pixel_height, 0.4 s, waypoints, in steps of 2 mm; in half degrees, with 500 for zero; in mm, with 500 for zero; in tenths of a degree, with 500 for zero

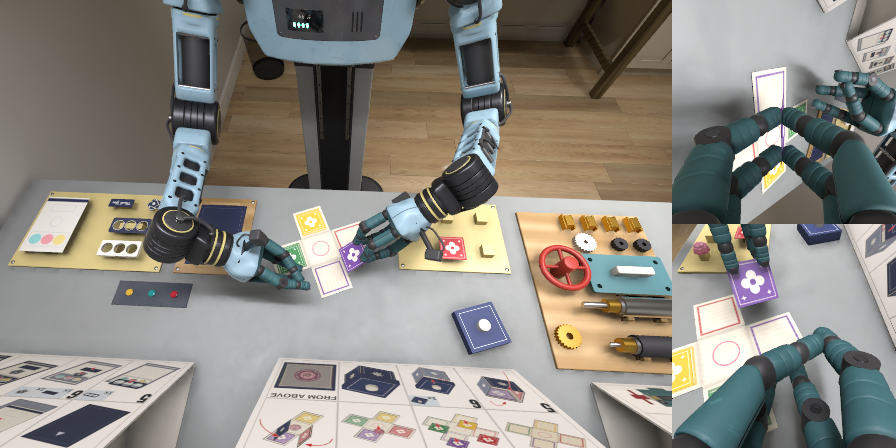R -75 579 236, 81 59 -2, -3 1 -100, 0, tips 19 23 123, 19 32 139, -19 12 140, -19 -12 140. L 53 568 276, -74 62 -25, -59 -78 -20, 0, tips 19 4 130, 19 -8 131, -19 -8 130, -19 4 130. Base. Camera 1445, 0 87 50, 100 0 0

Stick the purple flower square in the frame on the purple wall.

R292281434499501500500t500505496i500489499m500500500r500500500 L338264425499498501500t500493497i500511495m500511495r500489495 B500500500
